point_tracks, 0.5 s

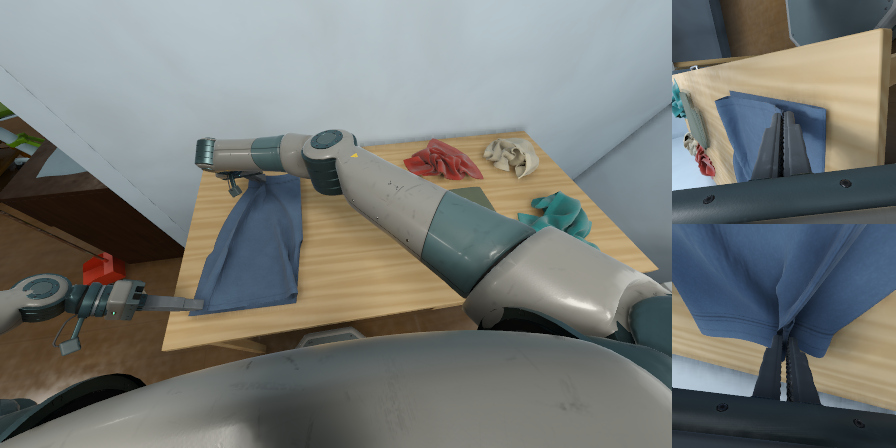R -274 -166 818, 14 2 99, -98 13 14, 7. L -356 209 574, 75 28 60, -65 50 57, 2. Base. Head -9 57. Camera 1436, 0 -54 -84
0: (241.8, 169.0, 0.699)
1: (263.4, 177.0, 0.816)
2: (256.5, 178.1, 0.820)
10: (136.1, 301.3, 0.502)
11: (195.0, 305.7, 0.580)
12: (197.5, 303.1, 0.568)
base: (0.000, 0.000, 0.000)
head: (-0.151, 1.001)

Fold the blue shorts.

0: (240.8, 170.0, 0.701)
1: (263.8, 177.2, 0.817)
2: (256.9, 178.5, 0.822)
10: (133.9, 305.4, 0.511)
11: (194.0, 306.6, 0.583)
12: (195.3, 304.4, 0.570)
